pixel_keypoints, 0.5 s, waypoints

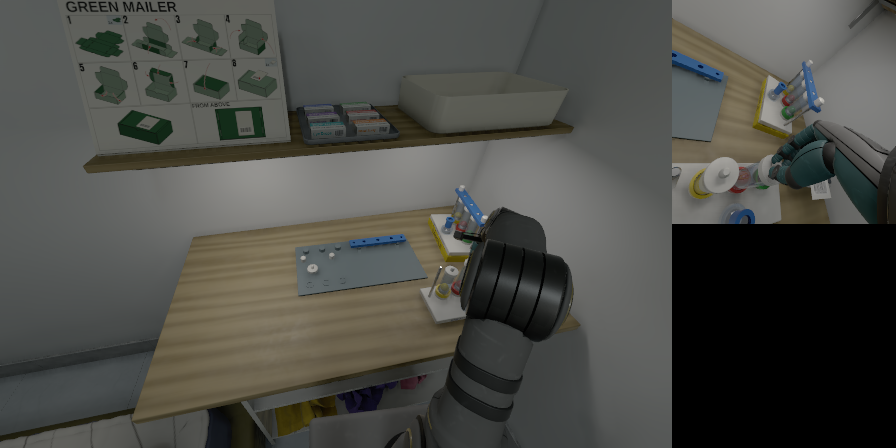R 384 100 725, -4 81 58, 48 -49 72, 2, tips 13 32 105, 18 47 106, 3 46 105. Base. Camera 710, 0 -77 -64

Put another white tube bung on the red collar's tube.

R650502505633555509634551500t502507498i499493497m500498499 B500500500
